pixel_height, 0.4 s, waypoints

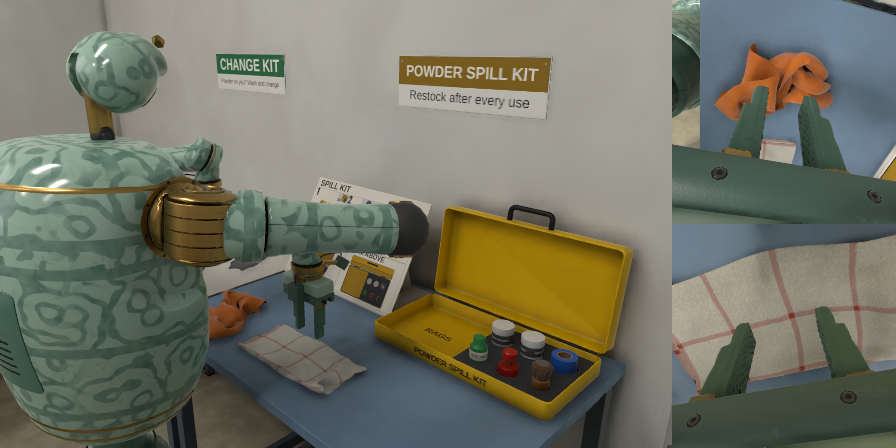R -66 586 1071, 0 100 0, 70 0 -71, 51. L -313 462 1289, -1 100 1, 74 0 67, 26. Base. Camera 653, 0 31 95, 100 2 0

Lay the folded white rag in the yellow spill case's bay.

R310349010500503500500 L211239191 B500500500
